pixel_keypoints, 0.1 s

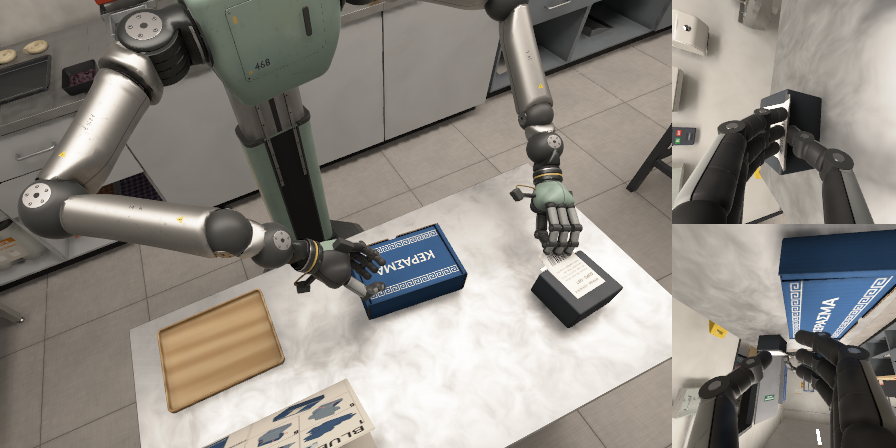R 76 104 782, 78 29 55, -23 -68 69, 26, tips 0 -23 145, 23 21 146, 0 21 146, -23 21 146. L 479 53 870, -1 98 -20, -14 20 97, 0, tips 0 9 145, 23 -5 146, 0 -7 147, -23 -11 146. Base. Camera 867, -11 -59 -80

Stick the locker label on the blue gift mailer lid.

R489555500541593497533562503t500501499i500499500m500500500r500500500 L715444476716525479724522471t500496498i500500500m500504499r500501500 B500500500
